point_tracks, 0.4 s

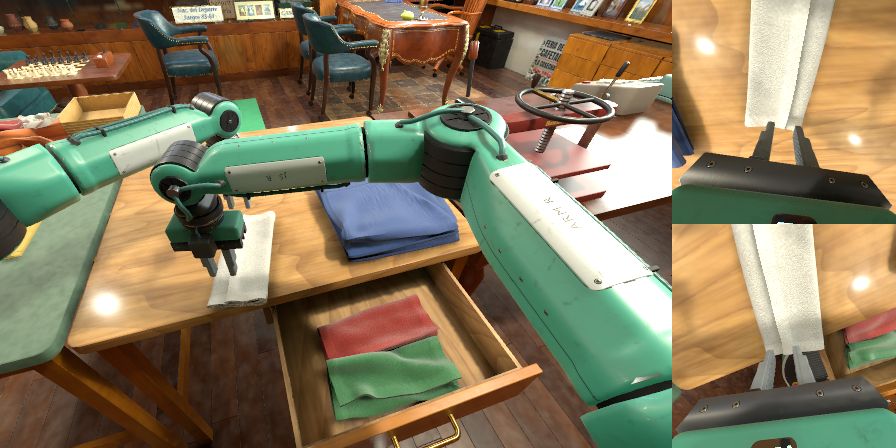R -210 82 572, 0 74 67, 100 -4 4, 26. L -225 -50 717, 0 73 68, -100 4 -5, 28. Base. Head -8 42. Camera 1308, 0 -74 -67
0: (203.0, 218.8, 0.492)
1: (209.2, 267.9, 0.571)
2: (234.3, 266.7, 0.573)
10: (226.1, 156.1, 0.636)
11: (228.0, 202.0, 0.716)
12: (248.7, 201.2, 0.718)
base: (0.000, 0.000, 0.000)
head: (-0.140, 0.734)

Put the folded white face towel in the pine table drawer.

0: (208.4, 229.7, 0.509)
1: (212.1, 275.9, 0.588)
2: (238.1, 274.8, 0.591)
10: (229.3, 166.1, 0.654)
11: (230.1, 209.7, 0.734)
12: (250.4, 209.1, 0.737)
